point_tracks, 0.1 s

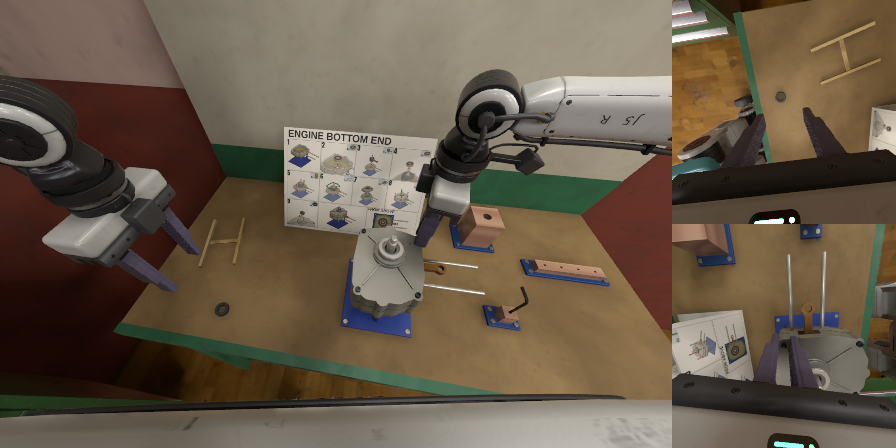R 178 25 464, 0 64 77, -36 72 -59, 16. L -277 75 397, 0 63 77, 15 -76 63, 62. Base. Camera 551, 0 -63 -77
0: (442.5, 192.0, 0.371)
1: (422.3, 228.7, 0.474)
2: (419.9, 241.8, 0.453)
10: (131.5, 222.3, 0.304)
11: (191.8, 246.2, 0.423)
12: (164.6, 287.1, 0.372)
base: (0.000, 0.000, 0.000)

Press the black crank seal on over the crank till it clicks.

0: (447.9, 184.2, 0.359)
1: (426.0, 223.5, 0.463)
2: (423.7, 236.8, 0.441)
10: (139.0, 231.1, 0.315)
11: (194.7, 253.8, 0.431)
12: (171.3, 290.4, 0.385)
